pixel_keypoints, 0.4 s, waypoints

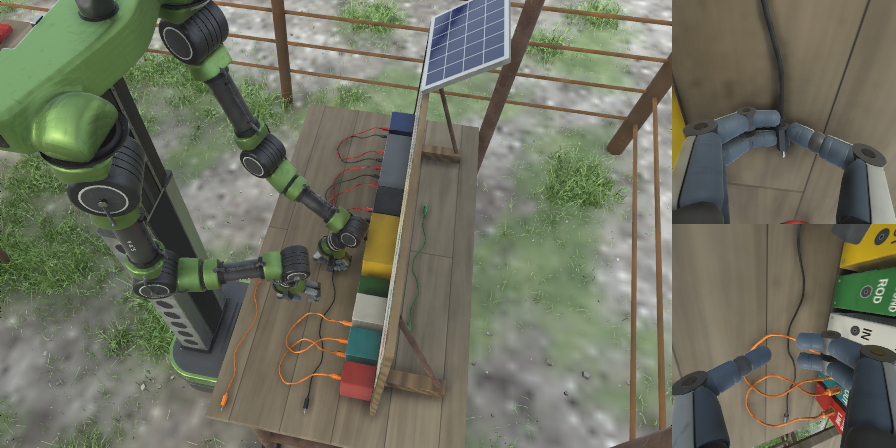R -90 221 1421, 36 48 80, 93 -17 -31, 24, tips 0 -21 130, 12 20 130, -12 20 130. L -9 142 1605, 4 57 82, -99 -12 13, 6, tips 0 11 125, 12 -12 129, -12 -12 129. Base. Camera 2248, 0 -56 -83

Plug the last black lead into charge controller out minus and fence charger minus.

R452586500461610501477607499t500500500i500500500m500500500 L495530494494558494499559495t500494497i500506497m500508497 B500500500
